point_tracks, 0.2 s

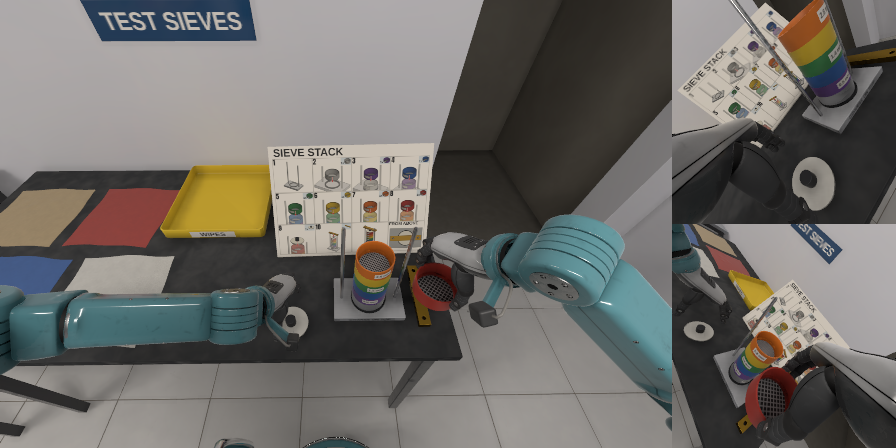R 176 100 488, 0 67 74, -39 -68 62, 72, tips 15 5 124, 21 92 126, 4 92 126. L -107 188 622, 0 67 74, -24 72 -65, 96, tips 15 9 124, 21 -102 125, 4 -102 125. Base. Head 0 48. Camera 1448, 0 -67 -74
0: (460.8, 236.6, 0.400)
1: (455.7, 304.9, 0.460)
2: (422.5, 261.0, 0.517)
3: (0.015, 0.005, 0.124)
4: (0.021, 0.092, 0.126)
5: (0.004, 0.092, 0.126)
10: (277.7, 281.0, 0.533)
11: (275.7, 335.8, 0.584)
12: (294.7, 286.6, 0.660)
13: (0.015, 0.009, 0.124)
14: (0.021, -0.102, 0.125)
15: (0.004, -0.102, 0.125)
base: (0.000, 0.000, 0.000)
head: (0.001, 0.839)

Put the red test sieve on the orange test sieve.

0: (438.4, 236.0, 0.401)
1: (431.7, 300.5, 0.465)
2: (408.9, 262.5, 0.514)
3: (0.015, 0.029, 0.122)
4: (0.021, 0.077, 0.126)
5: (0.004, 0.082, 0.125)
10: (277.5, 281.2, 0.532)
11: (275.6, 335.9, 0.584)
12: (294.6, 286.8, 0.659)
14: (0.021, -0.102, 0.126)
